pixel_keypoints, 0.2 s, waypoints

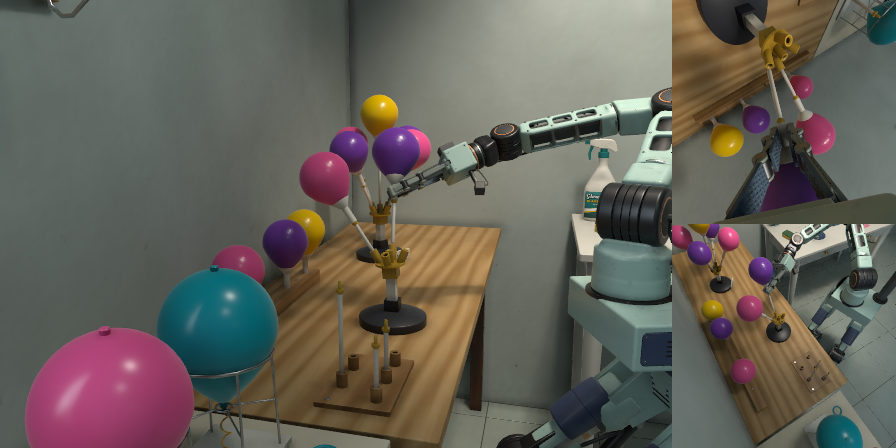R 139 -75 1426, -91 41 -8, -3 -25 -97, 13. Base. Camera 517, -3 -98 -22

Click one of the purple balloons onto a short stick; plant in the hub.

R606419497559454493559449502 B500500500
